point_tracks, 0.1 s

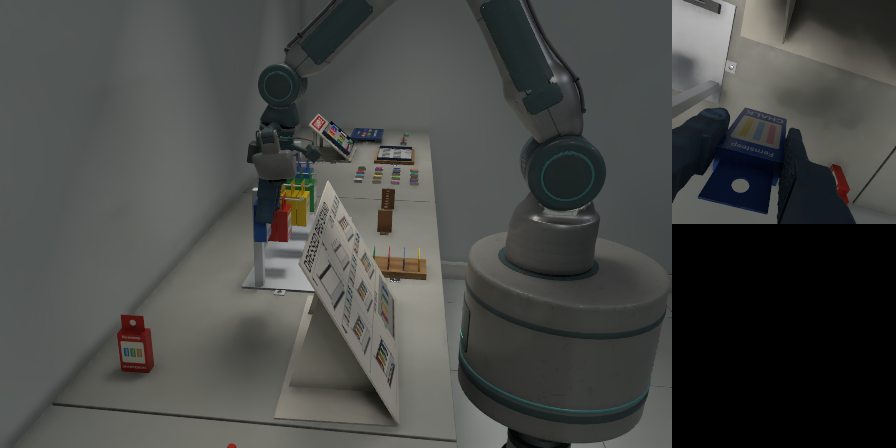R -134 -16 1161, -17 92 35, -8 34 -94, 49. Base. Camera 611, 1 -94 -34
0: (272.6, 153.3, 1.120)
1: (267.5, 208.7, 1.194)
2: (260.6, 220.5, 1.129)
base: (0.000, 0.000, 0.000)

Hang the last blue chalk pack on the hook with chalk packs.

0: (282.6, 136.6, 1.159)
1: (277.3, 191.7, 1.230)
2: (271.8, 200.9, 1.174)
